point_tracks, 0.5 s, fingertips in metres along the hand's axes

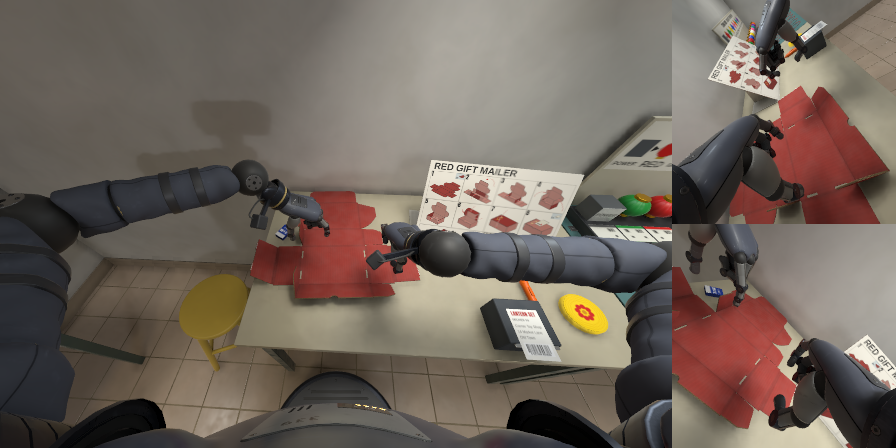R 133 76 565, -1 58 82, -17 -80 57, 29, tips 16 16 107, 16 78 107, 6 44 74, -10 40 66, -22 39 60. L -71 30 611, 0 64 77, -99 11 -9, 52, tips 15 -1 124, 15 -93 125, 6 -43 74, -10 -40 66, -22 -39 60. Base. Head 0 50. Camera 1442, 0 -64 -77
0: (399.3, 226.2, 0.467)
1: (390.9, 262.0, 0.551)
2: (384.9, 244.8, 0.579)
3 thumb: (0.016, 0.016, 0.107)
4 index: (0.016, 0.078, 0.107)
5 middle: (0.006, 0.044, 0.074)
6 ring: (-0.010, 0.040, 0.066)
7 little: (-0.022, 0.039, 0.060)
10: (304.3, 202.8, 0.518)
11: (295.7, 235.4, 0.608)
12: (322.0, 232.5, 0.614)
13 thumb: (0.015, -0.001, 0.124)
14 index: (0.015, -0.093, 0.125)
15 middle: (0.006, -0.043, 0.074)
16 ring: (-0.010, -0.040, 0.066)
17 little: (-0.022, -0.039, 0.060)
base: (0.000, 0.000, 0.000)
head: (0.002, 0.874)

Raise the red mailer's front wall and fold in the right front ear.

0: (399.9, 226.6, 0.467)
1: (391.4, 262.4, 0.551)
2: (385.3, 245.1, 0.579)
4 index: (0.015, 0.078, 0.107)
5 middle: (0.006, 0.044, 0.075)
6 ring: (-0.010, 0.040, 0.067)
7 little: (-0.022, 0.040, 0.059)
10: (305.2, 202.5, 0.518)
11: (296.4, 235.2, 0.607)
12: (322.7, 232.3, 0.613)
17 little: (-0.021, -0.039, 0.059)
base: (0.000, 0.000, 0.021)
head: (0.003, 0.872)
